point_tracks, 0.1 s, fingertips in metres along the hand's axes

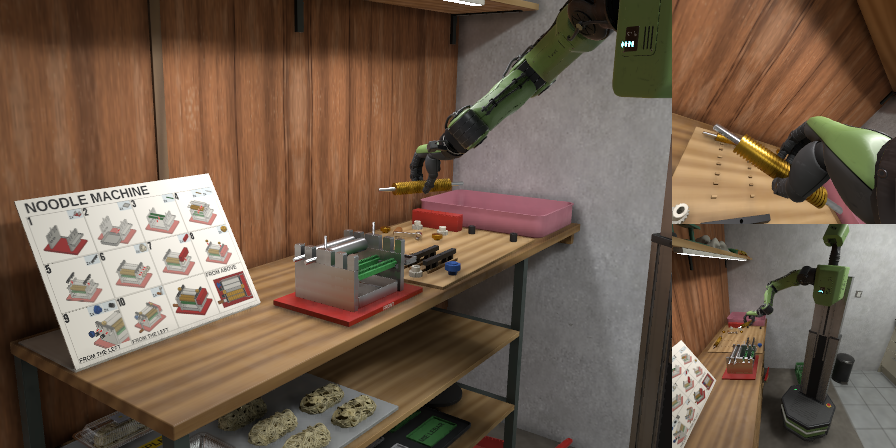R 210 -95 1591, -12 84 53, -37 -54 76, 25, tips 15 29 124, 23 69 125, 6 69 125, -10 42 56. Base. Camera 469, 0 -98 -22
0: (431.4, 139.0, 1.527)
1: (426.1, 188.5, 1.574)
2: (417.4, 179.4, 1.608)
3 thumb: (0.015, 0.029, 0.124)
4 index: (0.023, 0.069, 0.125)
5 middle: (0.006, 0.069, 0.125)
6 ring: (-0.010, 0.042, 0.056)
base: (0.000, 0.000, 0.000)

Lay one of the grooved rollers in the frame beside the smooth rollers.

0: (431.1, 138.6, 1.525)
1: (424.4, 186.7, 1.577)
2: (418.6, 180.6, 1.600)
3 thumb: (0.016, 0.045, 0.119)
4 index: (0.023, 0.062, 0.123)
5 middle: (0.006, 0.062, 0.122)
base: (0.000, 0.000, 0.100)
